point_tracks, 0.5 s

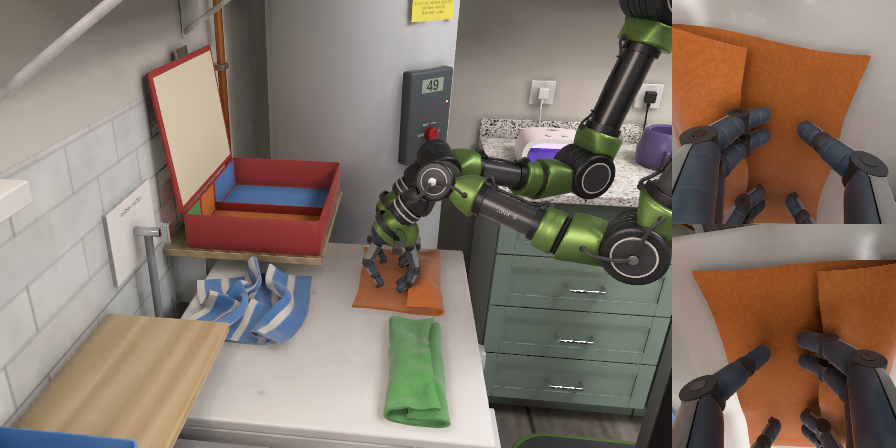R 124 73 1278, -4 90 42, 99 10 -10, 24, tips 0 -21 145, 12 20 147, -12 20 146. L 109 116 1184, -5 90 42, -99 -10 10, 24, tips 0 21 146, 12 -21 147, -12 -20 147. Base. Camera 628, 1 -91 -42
0: (396.9, 205.9, 1.227)
1: (381.8, 255.4, 1.280)
2: (402.2, 257.5, 1.276)
3: (0.000, -0.021, 0.145)
4: (0.012, 0.020, 0.147)
5: (-0.012, 0.020, 0.146)
10: (394.6, 226.6, 1.133)
11: (378.3, 279.2, 1.186)
12: (400.2, 281.5, 1.181)
13: (0.000, 0.021, 0.146)
14: (0.012, -0.021, 0.147)
15: (-0.012, -0.020, 0.147)
base: (0.000, 0.000, 0.000)

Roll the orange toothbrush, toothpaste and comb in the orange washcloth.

0: (386.8, 199.1, 1.240)
1: (372.8, 248.5, 1.294)
2: (393.0, 250.4, 1.289)
10: (383.3, 226.7, 1.118)
11: (367.9, 280.0, 1.171)
12: (390.0, 282.2, 1.166)
14: (0.012, -0.020, 0.146)
